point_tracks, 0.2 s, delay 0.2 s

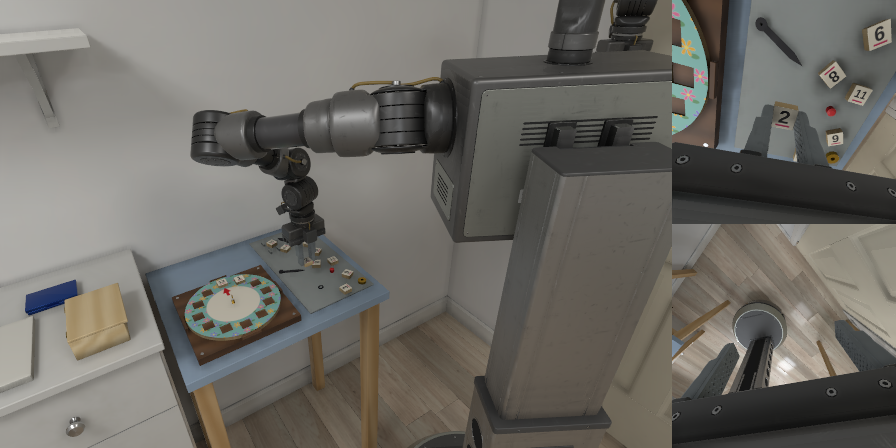R 712 -346 1068, 4 86 50, 100 -5 1, 110. L -84 99 1174, 5 86 50, 82 -32 47, 25. Camera 755, -4 -86 -50
0: (624.9, 38.9, 1.008)
1: (585.4, 90.6, 1.068)
2: (635.4, 88.2, 1.068)
10: (301.9, 221.1, 1.114)
11: (312.3, 254.9, 1.185)
12: (298.7, 260.5, 1.164)

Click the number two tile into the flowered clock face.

0: (624.7, 38.8, 1.007)
1: (585.2, 90.5, 1.067)
2: (635.3, 88.1, 1.068)
10: (265.3, 225.9, 1.094)
11: (274.0, 261.5, 1.159)
12: (267.5, 264.0, 1.150)
